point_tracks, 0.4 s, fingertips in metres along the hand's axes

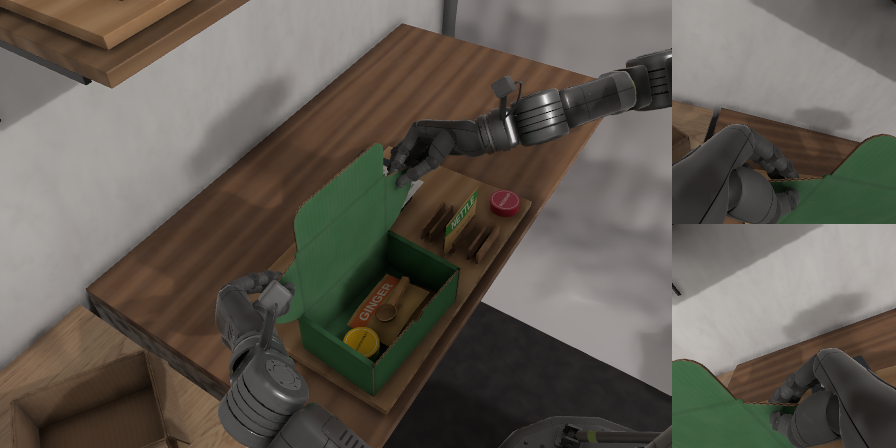R 96 -73 960, -67 74 -1, -61 -55 57, 0, tips 15 37 124, 24 51 126, 6 53 125, -10 40 65, -21 39 59. L -75 81 825, 44 -25 86, 88 30 -36, 3, tips 15 -35 124, 24 -53 126, 6 -54 125, -10 -40 66, -21 -39 60. Base. Camera 840, -6 -69 -72
0: (450.1, 117.0, 0.960)
1: (401.9, 178.4, 0.954)
2: (393.2, 171.8, 0.965)
3 thumb: (0.015, 0.037, 0.124)
4 index: (0.024, 0.051, 0.126)
5 middle: (0.006, 0.053, 0.125)
6 ring: (-0.010, 0.040, 0.065)
7 little: (-0.021, 0.039, 0.059)
10: (223.4, 320.1, 0.722)
11: (285.3, 287.9, 0.821)
12: (270.3, 281.8, 0.830)
13 thumb: (0.015, -0.035, 0.124)
14 index: (0.024, -0.053, 0.126)
15 middle: (0.006, -0.054, 0.125)
16 ring: (-0.010, -0.040, 0.066)
17 little: (-0.021, -0.039, 0.060)
base: (0.000, 0.000, 0.000)

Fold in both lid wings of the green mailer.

0: (458.6, 123.3, 0.948)
1: (401.9, 179.5, 0.952)
2: (394.9, 172.0, 0.965)
3 thumb: (0.017, 0.054, 0.118)
4 index: (0.021, 0.041, 0.122)
5 middle: (0.005, 0.046, 0.121)
6 ring: (-0.010, 0.040, 0.061)
7 little: (-0.020, 0.040, 0.054)
10: (238.4, 326.1, 0.716)
11: (286.2, 287.6, 0.822)
12: (272.1, 284.4, 0.828)
13 thumb: (0.016, -0.044, 0.122)
14 index: (0.022, -0.047, 0.124)
15 middle: (0.006, -0.049, 0.123)
16 ring: (-0.010, -0.040, 0.064)
17 little: (-0.021, -0.039, 0.058)
